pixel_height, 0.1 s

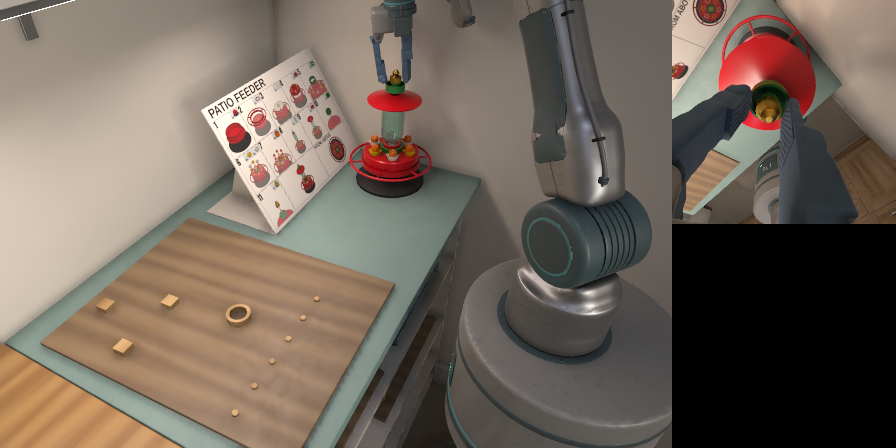R 142 425 1088, 11 99 -1, 99 -11 -1, 34. Base. Camera 694, -1 61 79, 100 1 0

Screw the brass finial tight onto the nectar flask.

R400075269500476500500 B500500500
